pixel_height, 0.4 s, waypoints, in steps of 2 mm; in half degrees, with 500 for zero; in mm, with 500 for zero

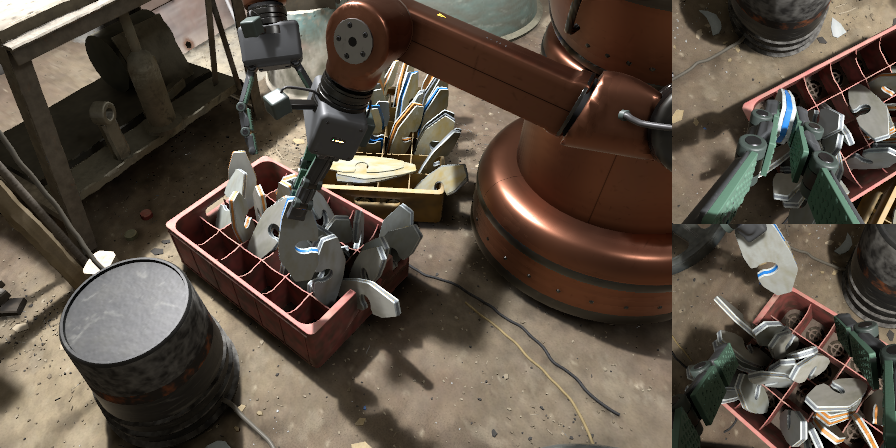R -117 498 678, 8 80 -60, -99 0 -13, 94. L -88 501 530, -40 92 -3, -11 -2 99, 11. Camera 882, -5 72 69, 100 7 0

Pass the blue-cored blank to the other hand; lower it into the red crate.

R283132196508501501500 L302230161498500500489
